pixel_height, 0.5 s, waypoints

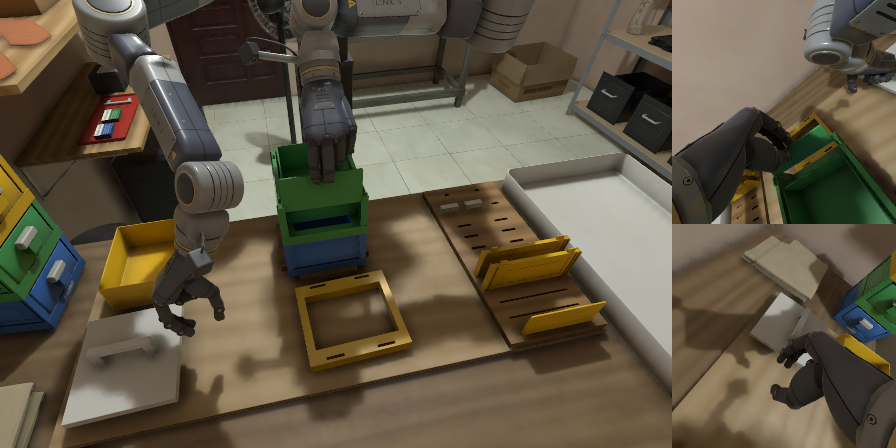R -227 523 313, 24 97 -10, -94 21 -27, 34, tips 15 22 124, 24 71 126, 6 71 126, -10 40 66, -21 39 59. L -32 363 482, 2 100 -7, -15 7 99, 0, tips 14 -41 124, 23 -54 125, 5 -54 125, -10 -43 56, -22 -42 51. Base. Camera 627, -2 70 71, 100 2 0

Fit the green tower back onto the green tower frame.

R202319104500500500501t500500500i500500500m500500500l500500500 L321184242500499500500t500483493i498508497m500508495r500501500l501500500 B500500500
